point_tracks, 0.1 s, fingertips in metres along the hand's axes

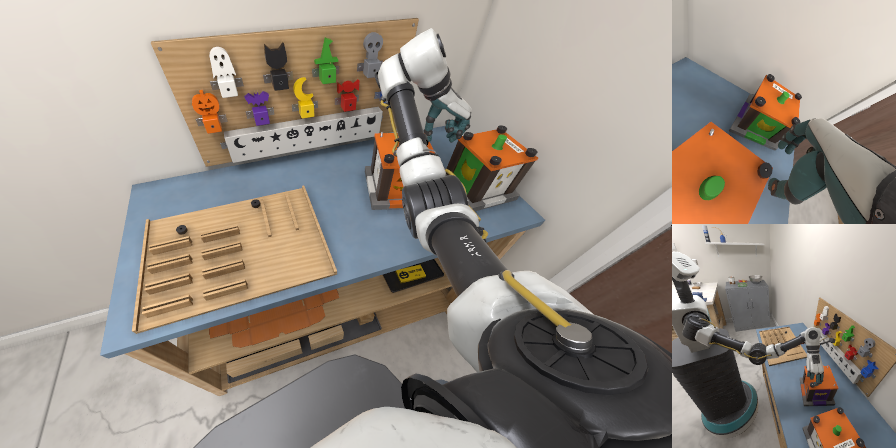R 271 -228 707, -2 63 77, 99 -9 10, 45, tips 14 17 125, 23 76 125, 7 77 126, -10 41 66, -22 40 58. Base. Head -29 49. Camera 641, 2 -63 -78
0: (456.3, 87.9, 0.614)
1: (427.6, 135.7, 0.703)
2: (451.4, 134.2, 0.710)
3 thumb: (0.014, 0.017, 0.125)
4 index: (0.023, 0.076, 0.125)
5 middle: (0.007, 0.077, 0.126)
6 ring: (-0.010, 0.041, 0.066)
7 little: (-0.022, 0.040, 0.058)
base: (0.000, 0.000, 0.000)
head: (-0.499, 0.851)

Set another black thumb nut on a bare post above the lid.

0: (456.8, 88.0, 0.612)
1: (427.9, 135.9, 0.702)
2: (451.8, 134.4, 0.708)
3 thumb: (0.014, 0.018, 0.124)
4 index: (0.023, 0.077, 0.125)
5 middle: (0.006, 0.077, 0.126)
6 ring: (-0.010, 0.040, 0.065)
7 little: (-0.021, 0.039, 0.059)
base: (0.004, -0.002, 0.032)
head: (-0.500, 0.848)
